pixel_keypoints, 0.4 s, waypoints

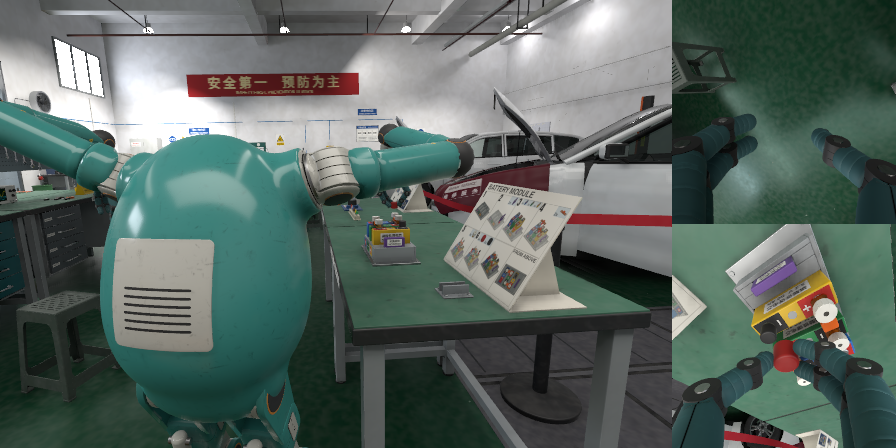R 201 -75 1255, 15 85 51, -92 -8 40, 16, tips 0 -17 145, 12 16 147, -12 16 147. L -737 -35 1188, -17 89 42, 74 40 -54, 50, tips 0 34 145, 12 -33 147, -12 -32 147. Base. Camera 378, -3 -98 -19

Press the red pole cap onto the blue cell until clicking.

R542418567545462570540462563t500506498i500496499m500493498 L270431500277488502270477498t500500500i500501500m500500500 B500500500
